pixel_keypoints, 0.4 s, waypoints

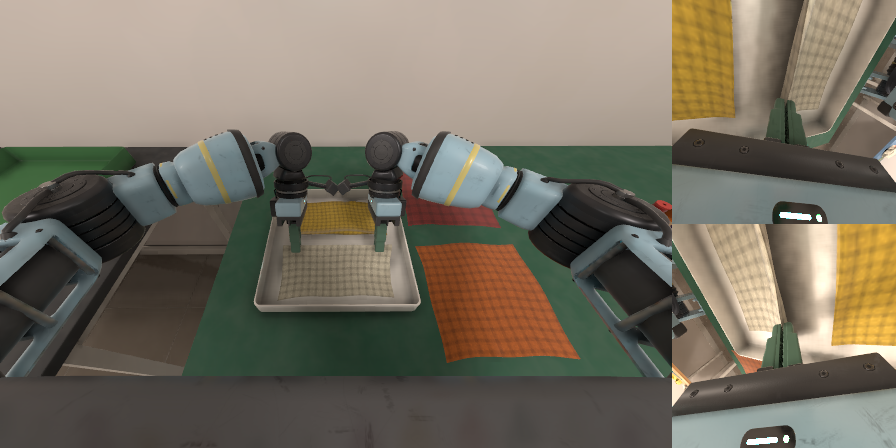R 99 49 515, 0 91 41, -1 -41 91, 2. L -91 50 514, -1 92 40, 1 40 -92, 2. Base. Head 0 52. Camera 481, 0 -62 -79

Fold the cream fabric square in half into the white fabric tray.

R544454552542530542540526530 L458455554460533530462525542 B500500500
